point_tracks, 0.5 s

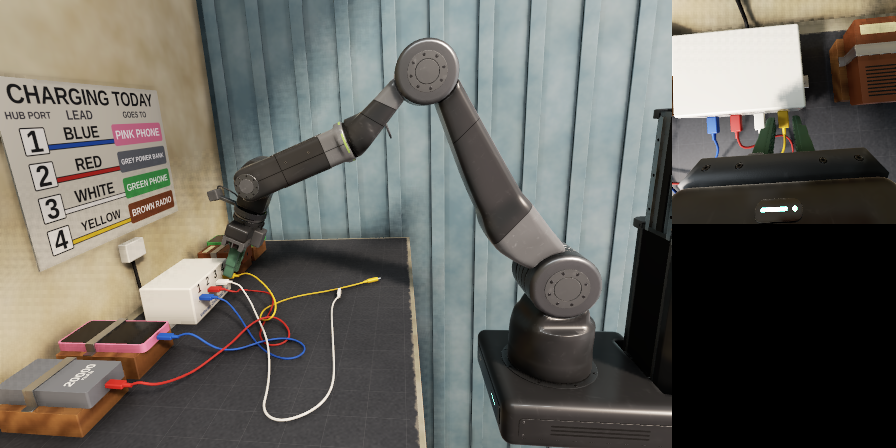R -231 99 886, -35 88 32, 15 -28 95, 24. Base. Camera 371, -7 -96 -26
0: (246.4, 219.8, 0.848)
1: (227.1, 271.2, 0.865)
2: (235.0, 263.6, 0.907)
base: (0.000, 0.000, 0.000)

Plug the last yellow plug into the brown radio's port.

0: (261.7, 209.9, 0.827)
1: (243.1, 260.0, 0.861)
2: (254.7, 253.5, 0.896)
